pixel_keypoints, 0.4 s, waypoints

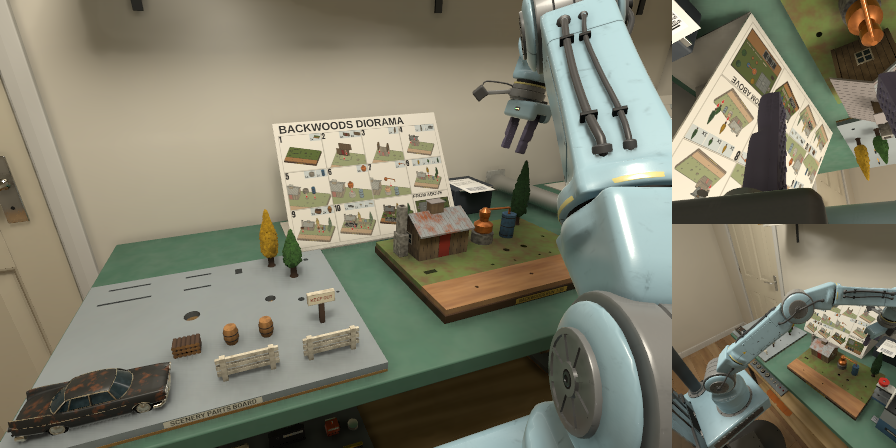R 373 -176 778, -20 91 37, 6 39 -92, 49. Base. Camera 370, -3 -92 -39

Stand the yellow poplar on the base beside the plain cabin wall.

R628301460604386465615396461
